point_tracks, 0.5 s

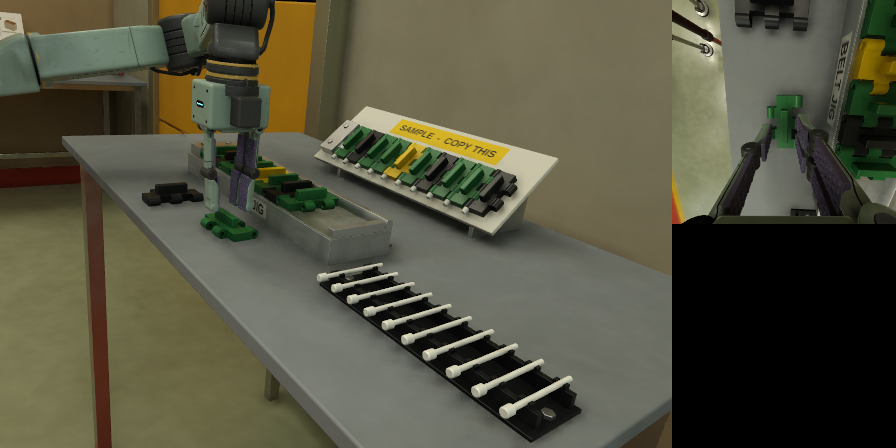R -145 -38 709, -11 94 33, 77 -13 63, 30. Base. Camera 269, 11 -94 -34
0: (230.2, 103.6, 0.669)
1: (209.2, 196.4, 0.693)
2: (242.4, 192.7, 0.725)
base: (0.000, 0.000, 0.000)

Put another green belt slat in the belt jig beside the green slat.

0: (230.1, 117.1, 0.674)
1: (217.0, 207.8, 0.706)
2: (234.9, 205.6, 0.723)
